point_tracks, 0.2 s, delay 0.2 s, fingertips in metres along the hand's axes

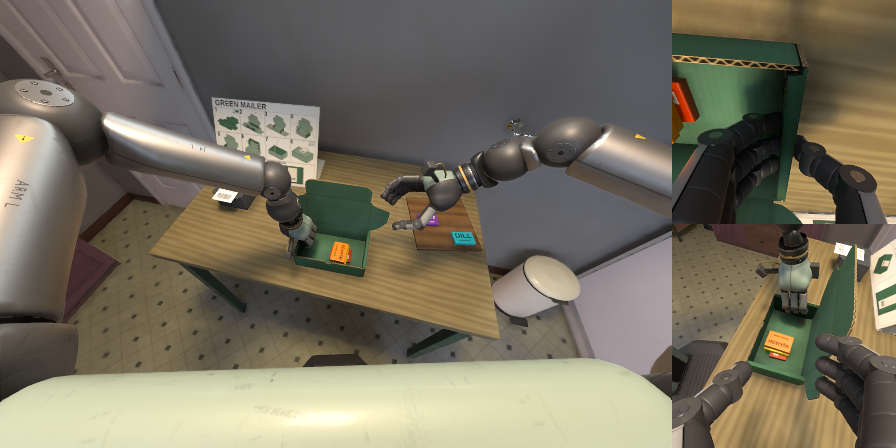R 143 -33 543, -76 37 54, -11 -88 46, 59, tips 0 -39 145, 23 37 146, 0 37 146, -23 37 146. L -108 45 729, 5 37 93, -98 -16 12, 3, tips 0 12 145, 23 -9 146, 0 -9 146, -23 -9 146. Base. Camera 1460, 0 -59 -80
0: (444.2, 187.0, 0.479)
1: (397.6, 223.9, 0.525)
2: (390.2, 196.2, 0.561)
3 thumb: (0.000, -0.039, 0.145)
4 index: (0.023, 0.037, 0.146)
5 middle: (0.000, 0.037, 0.146)
6 ring: (-0.023, 0.037, 0.146)
10: (293.4, 222.9, 0.618)
11: (298.2, 236.1, 0.730)
12: (305.1, 237.3, 0.727)
13 thumb: (0.000, 0.012, 0.145)
14 index: (0.023, -0.009, 0.146)
15 middle: (0.000, -0.009, 0.146)
16 ring: (-0.023, -0.009, 0.146)
base: (0.000, 0.000, 0.000)

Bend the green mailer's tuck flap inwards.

0: (442.2, 177.3, 0.494)
1: (388.6, 202.0, 0.532)
2: (390.1, 178.9, 0.577)
5 middle: (0.000, 0.038, 0.146)
10: (293.3, 222.8, 0.618)
11: (298.6, 236.1, 0.731)
12: (304.5, 237.1, 0.728)
13 thumb: (0.000, -0.013, 0.131)
14 index: (0.023, 0.006, 0.140)
15 middle: (0.000, 0.009, 0.137)
16 ring: (-0.023, 0.005, 0.139)
